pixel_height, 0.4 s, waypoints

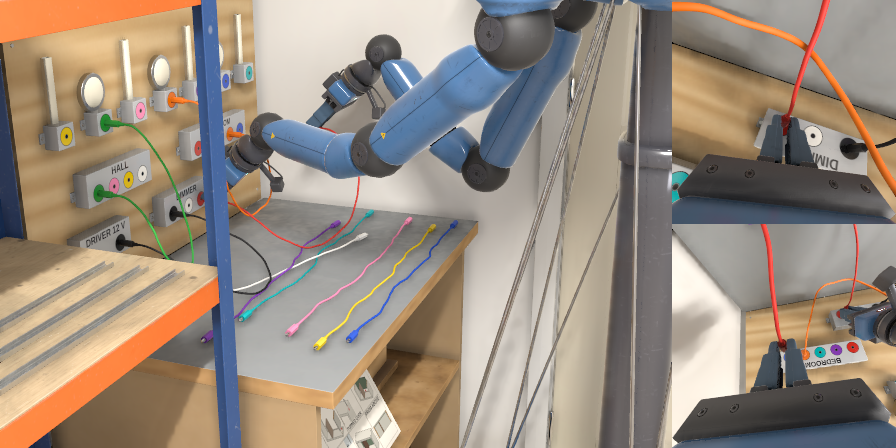R -52 448 2025, -65 71 27, -38 0 -92, 11. L -275 578 1919, -60 70 39, -38 17 -91, 11. Base. Camera 690, -1 32 95, 100 2 0

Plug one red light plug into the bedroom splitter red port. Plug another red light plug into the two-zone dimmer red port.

R315121242500501500489 L203192114501499502489 B500500500
